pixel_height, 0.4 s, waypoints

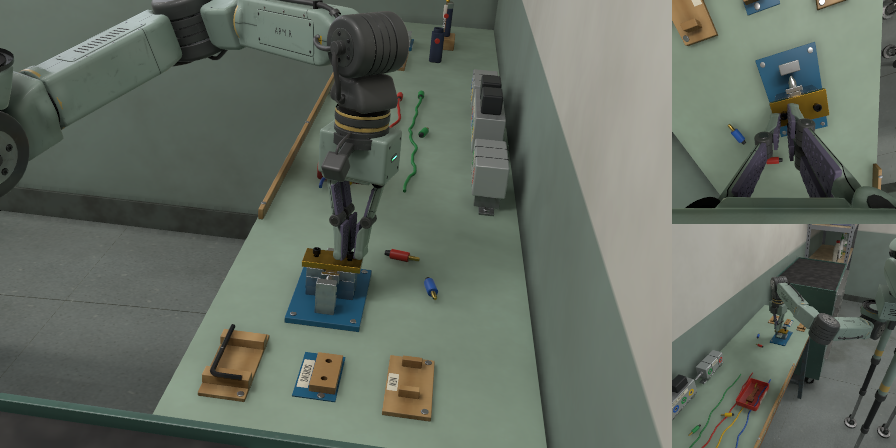R 49 467 905, 0 100 0, -91 0 41, 8. Base. Camera 543, 3 44 90, 100 -6 0

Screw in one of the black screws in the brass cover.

R355244076500609500499 B500500500
